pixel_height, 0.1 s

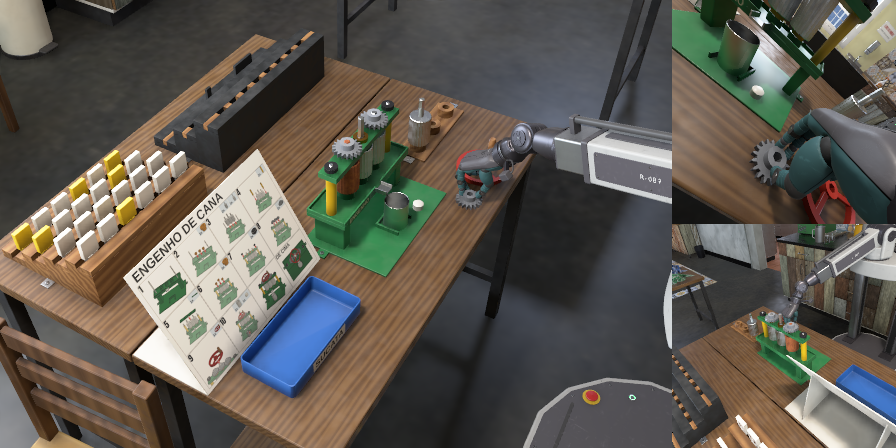R 324 1297 1418, 0 100 0, -86 0 51, 19, tips 14 29 121, 24 66 123, 6 61 122, -8 29 64, -17 31 57. Base. Camera 1324, 0 70 71, 100 0 0

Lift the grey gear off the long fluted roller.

R470191027500500500485t502512496i498491498m500496498r500501499l501500501
